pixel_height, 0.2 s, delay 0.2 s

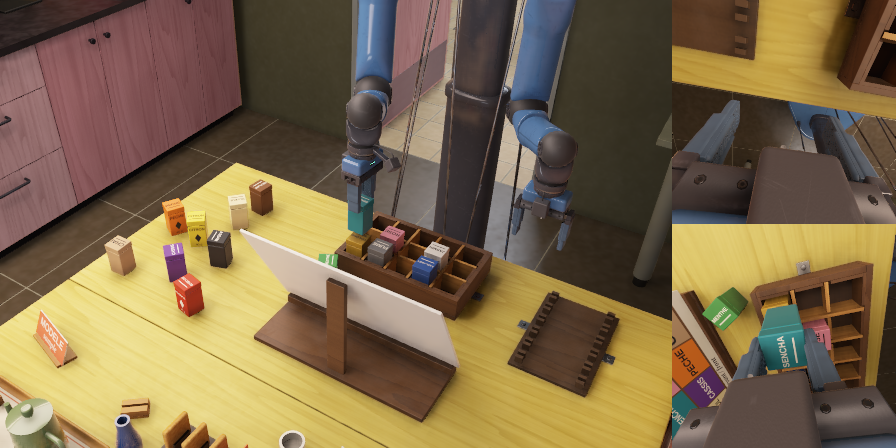R 57 891 1283, -1 100 -4, 58 4 81, 43. L 456 946 1231, 0 100 0, -84 0 54, 94. Base. Camera 1074, 0 60 80, 100 0 0

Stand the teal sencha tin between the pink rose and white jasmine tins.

R402206182503495499490 L538234127 B500500500
